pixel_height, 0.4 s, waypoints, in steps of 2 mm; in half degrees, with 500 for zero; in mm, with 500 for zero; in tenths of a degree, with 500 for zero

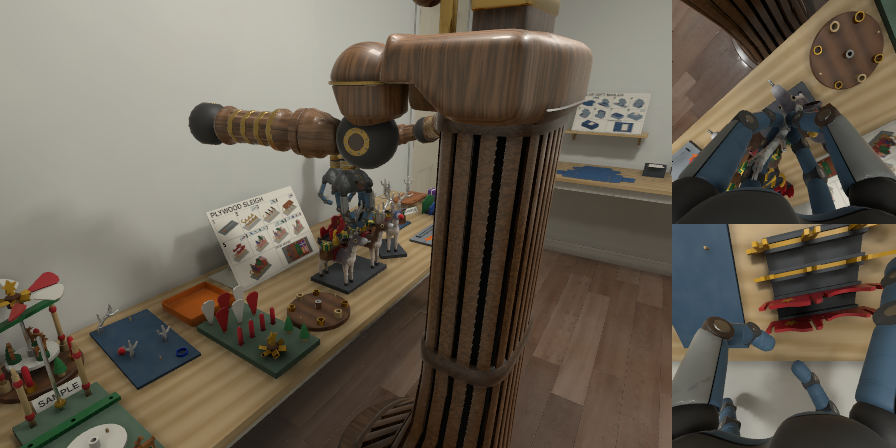R -4 588 1817, 0 100 0, -99 0 -13, 40, tips 0 -30 163, 146 0 158, 0 29 163, -144 0 159. L 59 466 1238, 10 99 -9, -51 -3 -86, 9, tips 0 17 178, 14 0 179, 0 -11 177, -13 0 179. Base. Camera 711, -1 35 93, 100 2 0

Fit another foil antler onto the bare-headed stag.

R336203061500500500499t500500500i500500500m500500500r498500498 L355223121499499503491t500498499i489496494m501507496r509499495 B500500500
